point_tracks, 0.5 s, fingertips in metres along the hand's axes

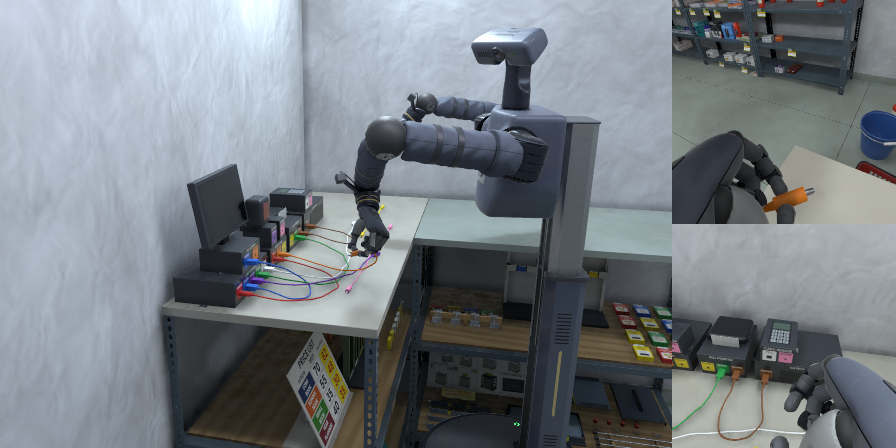R 163 -237 2003, -22 96 -18, -90 -13 42, 13, tips 17 27 106, 18 67 107, 6 44 74, -10 40 66, -21 39 59. L 54 84 1516, -40 92 -1, -57 -24 79, 2, tips 18 -34 106, 18 -57 108, 7 -45 65, -10 -41 58, -21 -41 53. Base. Camera 636, 0 -96 -29
0: (390.7, 119.8, 2.025)
1: (388.0, 153.1, 1.996)
2: (378.8, 152.3, 2.010)
3 thumb: (0.017, 0.027, 0.106)
4 index: (0.018, 0.067, 0.107)
5 middle: (0.006, 0.044, 0.074)
6 ring: (-0.010, 0.040, 0.066)
7 little: (-0.021, 0.039, 0.059)
10: (374.9, 212.9, 1.518)
11: (353.5, 254.7, 1.524)
12: (358.7, 257.1, 1.507)
13 thumb: (0.018, -0.034, 0.106)
14 index: (0.018, -0.057, 0.108)
15 middle: (0.007, -0.045, 0.065)
16 ring: (-0.010, -0.041, 0.058)
17 little: (-0.021, -0.041, 0.053)
base: (0.000, 0.000, 0.000)

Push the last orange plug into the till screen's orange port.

0: (390.4, 119.7, 2.025)
1: (387.8, 153.0, 1.996)
2: (378.6, 152.2, 2.010)
5 middle: (0.007, 0.043, 0.075)
7 little: (-0.021, 0.040, 0.059)
10: (340.5, 202.4, 1.532)
11: (317.9, 241.4, 1.559)
12: (319.3, 243.8, 1.540)
13 thumb: (0.018, -0.037, 0.104)
14 index: (0.019, -0.052, 0.105)
15 middle: (0.007, -0.045, 0.064)
16 ring: (-0.010, -0.042, 0.058)
base: (0.000, 0.000, -0.001)
